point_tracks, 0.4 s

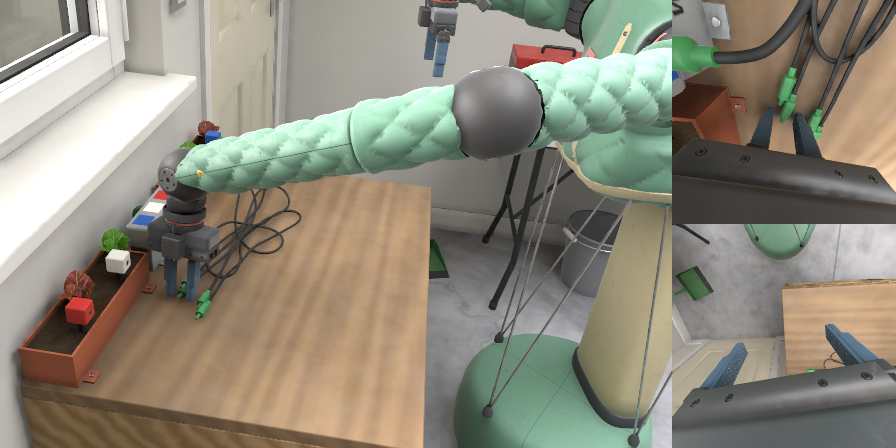R 211 -350 1417, -8 85 51, 4 52 -86, 110. L -266 114 1127, -12 93 36, 96 21 -20, 27. Camera 710, 8 -86 -51
0: (441.4, 4.4, 1.356)
1: (427.8, 52.5, 1.473)
2: (437.6, 70.9, 1.362)
10: (183.0, 224.6, 1.084)
11: (192.8, 292.2, 1.122)
12: (167.8, 286.0, 1.132)

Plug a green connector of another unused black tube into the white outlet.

0: (441.7, 4.3, 1.355)
1: (428.0, 52.4, 1.473)
2: (437.8, 70.8, 1.361)
10: (188.3, 221.9, 1.094)
11: (193.9, 288.6, 1.132)
12: (175.2, 282.9, 1.142)
